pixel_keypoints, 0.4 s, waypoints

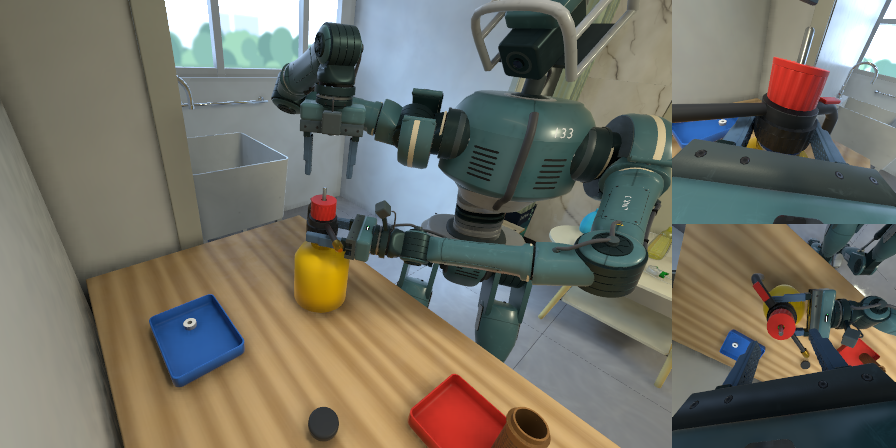R -14 -105 609, -8 87 49, 100 10 0, 68. L -40 9 677, -97 -18 17, 24 -46 85, 66. Base. Camera 534, 7 -87 -50

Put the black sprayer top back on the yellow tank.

R495358539469445535513452535 L536523501486494495476520507
